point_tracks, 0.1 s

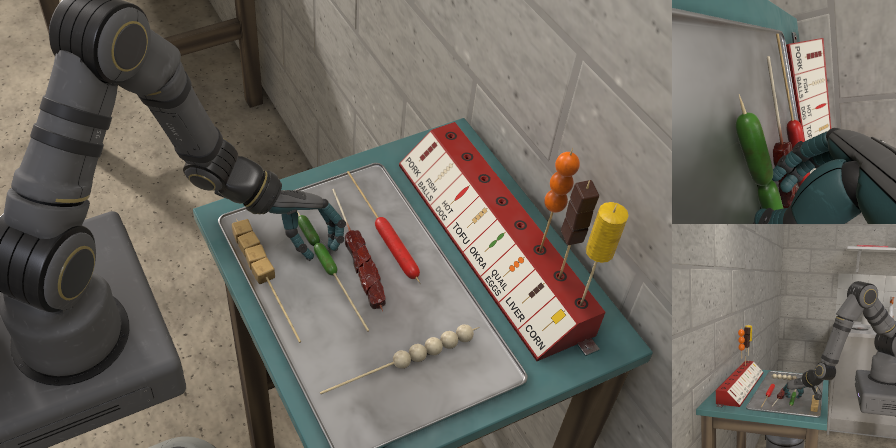R -24 36 1379, 32 89 32, 90 -40 19, 26, tips 13 20 105, 20 59 105, 6 59 105. Base. Camera 1099, 0 -64 -77
0: (292.1, 174.7, 1.340)
1: (305.4, 252.9, 1.374)
2: (332.8, 240.6, 1.383)
3: (0.013, 0.020, 0.105)
4: (0.020, 0.059, 0.105)
5: (0.006, 0.059, 0.105)
base: (0.000, 0.000, 0.000)

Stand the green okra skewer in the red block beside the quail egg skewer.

0: (291.8, 175.5, 1.341)
1: (305.3, 253.5, 1.376)
2: (332.3, 241.4, 1.384)
5: (0.006, 0.059, 0.104)
